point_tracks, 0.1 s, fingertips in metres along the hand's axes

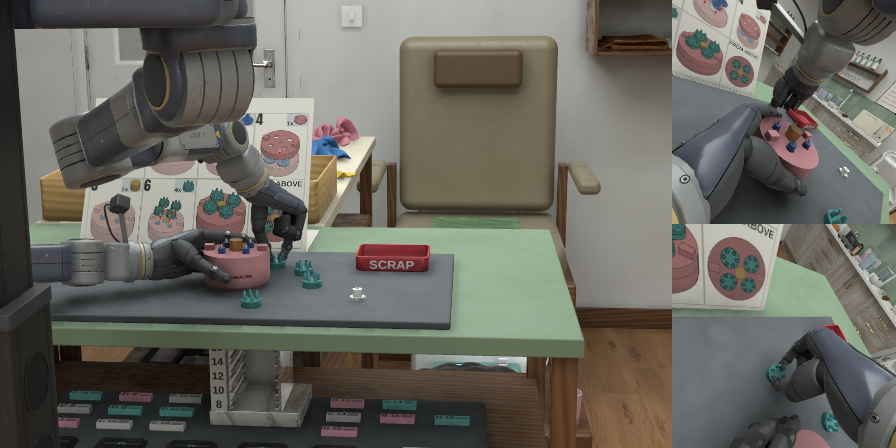R -98 49 1867, 1 97 23, 78 -15 60, 6, tips 16 32 124, 16 60 125, 6 45 62, -10 43 56, -22 42 51. L -156 59 1757, 94 28 -17, -27 39 -88, 96, tips 15 10 124, 22 -111 121, 4 -105 126, -12 -103 123, -28 -101 104. Base. Camera 485, -1 -98 -22
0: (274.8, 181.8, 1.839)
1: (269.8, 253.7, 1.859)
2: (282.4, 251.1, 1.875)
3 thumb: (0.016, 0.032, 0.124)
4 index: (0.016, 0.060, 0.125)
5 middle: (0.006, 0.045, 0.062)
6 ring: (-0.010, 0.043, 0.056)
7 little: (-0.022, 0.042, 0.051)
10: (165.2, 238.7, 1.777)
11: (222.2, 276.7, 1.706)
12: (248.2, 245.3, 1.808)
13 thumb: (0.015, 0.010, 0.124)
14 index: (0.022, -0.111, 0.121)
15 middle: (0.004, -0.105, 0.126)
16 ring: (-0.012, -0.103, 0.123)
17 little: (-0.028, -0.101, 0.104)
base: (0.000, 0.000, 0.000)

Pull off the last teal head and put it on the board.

0: (275.0, 182.7, 1.840)
1: (270.1, 254.7, 1.859)
2: (282.7, 252.1, 1.875)
3 thumb: (0.016, 0.031, 0.124)
4 index: (0.016, 0.062, 0.125)
7 little: (-0.021, 0.042, 0.051)
10: (165.7, 240.3, 1.778)
11: (223.4, 276.9, 1.710)
12: (247.6, 248.5, 1.805)
13 thumb: (0.014, -0.004, 0.126)
14 index: (0.019, -0.105, 0.123)
15 middle: (0.004, -0.095, 0.127)
16 ring: (-0.011, -0.098, 0.124)
17 little: (-0.027, -0.103, 0.104)
